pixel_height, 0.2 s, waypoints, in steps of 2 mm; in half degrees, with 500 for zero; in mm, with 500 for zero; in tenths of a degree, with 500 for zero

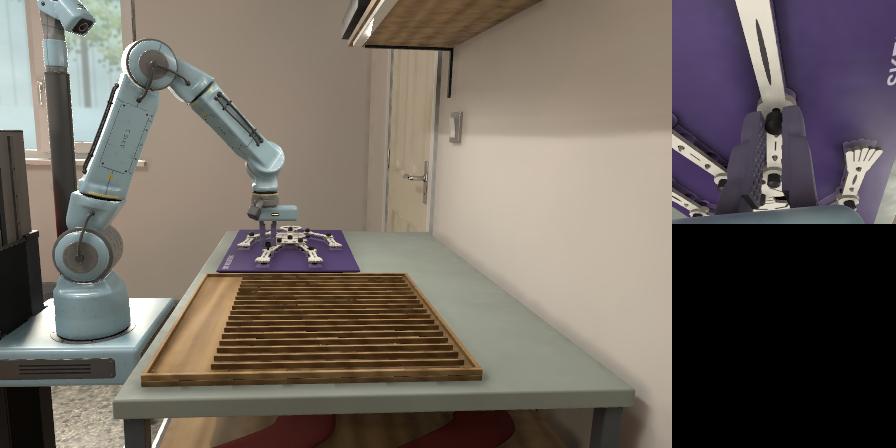R -168 266 1226, 0 100 0, -100 0 -8, 13. Base. Camera 1173, 0 18 98, 100 -2 0

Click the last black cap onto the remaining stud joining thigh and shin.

R265243450500500500487
